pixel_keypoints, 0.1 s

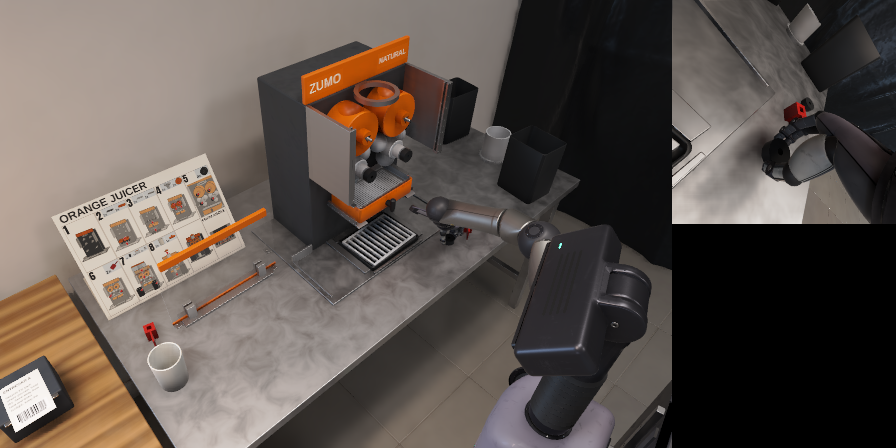R 338 43 1471, 0 74 67, 75 -45 49, 27, tips 13 18 104, 20 58 105, 5 59 105, -9 34 51. Base. Camera 1775, 0 -74 -68

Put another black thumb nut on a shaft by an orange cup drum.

R618464488608515491615507487t501517496i499491498m499491497r500501498 B500500500
